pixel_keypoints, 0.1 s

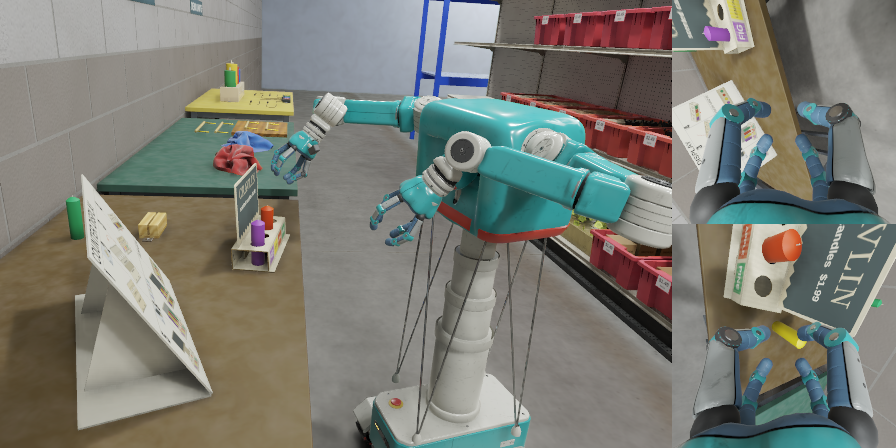R -145 -136 1367, -61 78 12, -73 -61 31, 44, tips 0 -29 123, 28 0 123, 0 29 123, -29 0 123. L 96 9 977, -64 63 43, 70 27 66, 44, tips 0 29 123, 28 0 123, 0 -28 123, -29 0 123. Base. Camera 523, 5 -94 -35

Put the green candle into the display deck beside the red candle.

R460367524443430523426408526i500500500m500500500r500500500 L592445500557511498538500502t500499499i500500500m500500500r500500499 B500500500
